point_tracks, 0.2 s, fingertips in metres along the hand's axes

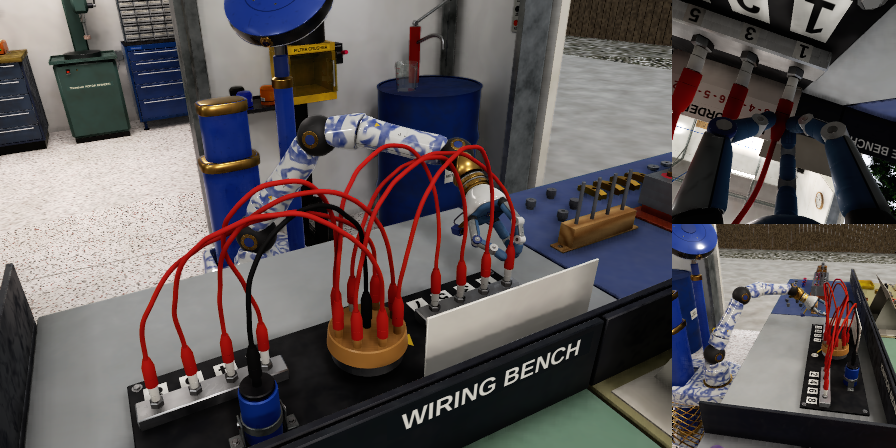R 333 52 955, 29 80 -52, 96 -27 12, 8, tips 0 -18 145, 6 7 143, -4 9 142. Base. Camera 592, -4 -89 -45
0: (482.1, 201.3, 1.018)
1: (503.3, 252.7, 0.954)
2: (517.0, 248.5, 0.957)
3 thumb: (0.000, -0.018, 0.145)
4 index: (0.006, 0.007, 0.143)
5 middle: (-0.004, 0.009, 0.142)
base: (0.000, 0.000, 0.000)

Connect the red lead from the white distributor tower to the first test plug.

0: (481.8, 200.1, 1.016)
1: (505.0, 250.8, 0.953)
2: (514.7, 247.9, 0.955)
3 thumb: (0.000, -0.014, 0.143)
4 index: (0.003, 0.004, 0.141)
5 middle: (-0.001, 0.006, 0.140)
